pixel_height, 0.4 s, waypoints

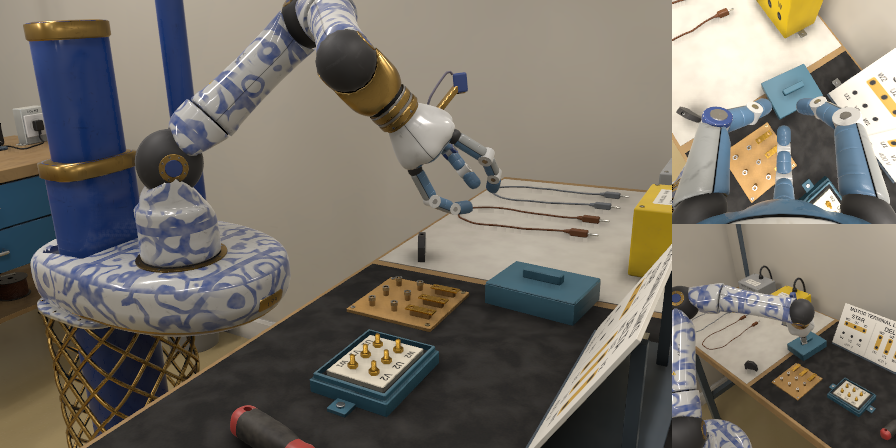R 178 231 845, 67 72 16, -2 24 -97, 34, tips 0 -25 146, 22 12 147, -22 12 147. Base. Camera 402, -2 31 95, 100 5 0

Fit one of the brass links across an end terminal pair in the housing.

R446237104504531563500t500500500i500501500m500501500 B500500500
